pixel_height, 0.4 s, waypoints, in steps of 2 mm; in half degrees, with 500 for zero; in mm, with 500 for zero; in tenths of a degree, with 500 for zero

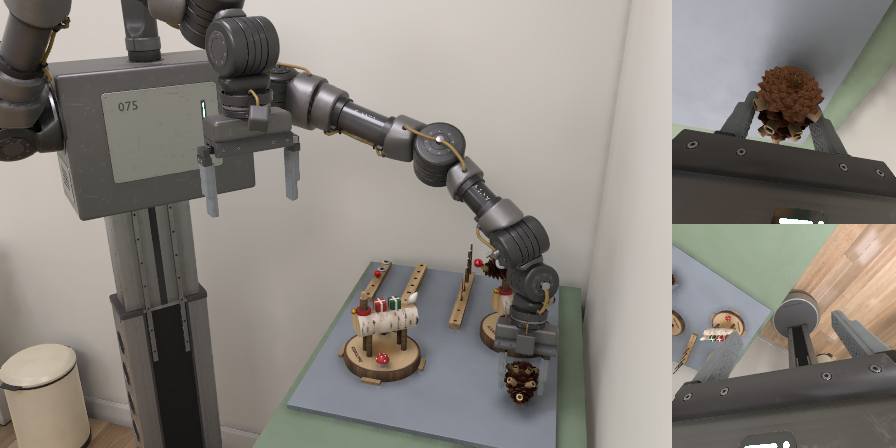R -122 309 843, 0 100 0, -86 0 -51, 110. L 339 754 1006, -7 98 -20, 95 0 -32, 61. Base. Camera 1662, -1 38 92, 100 2 0

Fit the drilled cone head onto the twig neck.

R253198676 L515365476501504500492 B500500500
